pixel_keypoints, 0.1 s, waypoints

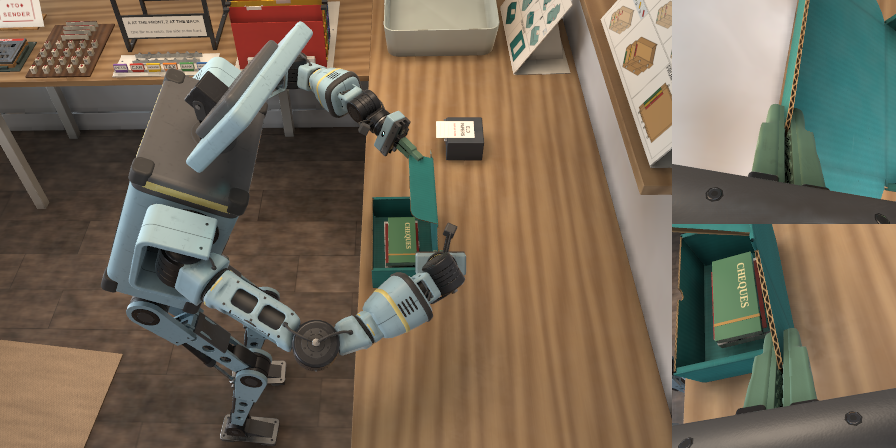R 246 75 1679, 9 -15 98, 100 0 -9, 2. L 209 -171 1802, 65 69 -33, -29 61 74, 2. Base. Camera 2265, -7 -66 -75

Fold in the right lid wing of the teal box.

R603559499598545499604545500 L545368513577408502578402505 B500500500
